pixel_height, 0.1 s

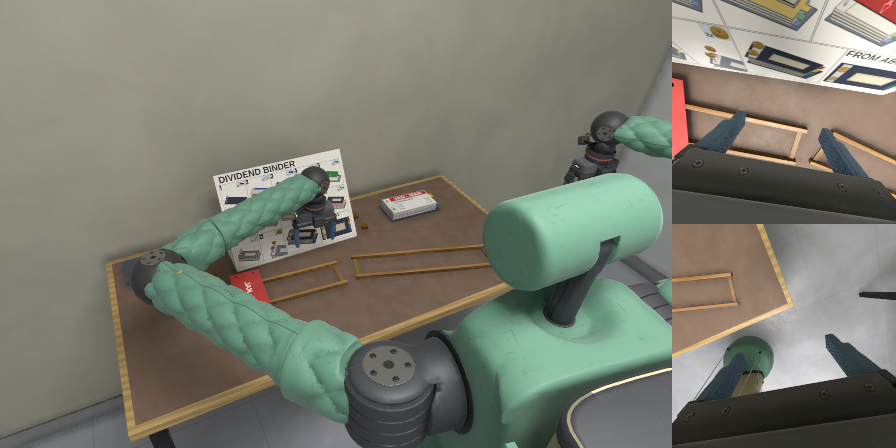R 698 708 1050, 0 100 0, 96 0 28, 110. L -46 903 1084, 0 100 0, 93 0 37, 102. Base. Camera 996, 1 61 79, 100 -2 0

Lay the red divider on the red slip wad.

R580196288500500500500 L294243093499501500500 B500500500
